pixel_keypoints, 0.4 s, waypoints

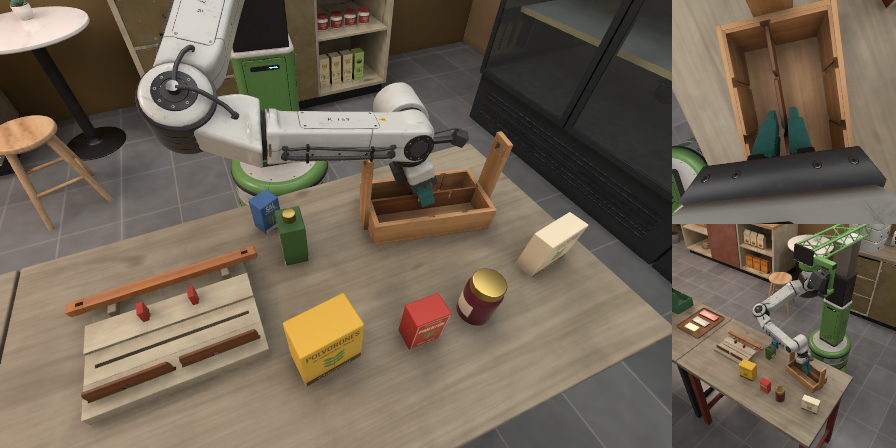R 189 -60 748, 38 56 74, 18 74 -65, 17. Base. Camera 571, -1 -66 -75

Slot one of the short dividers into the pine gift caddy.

R554306325567377353574398342
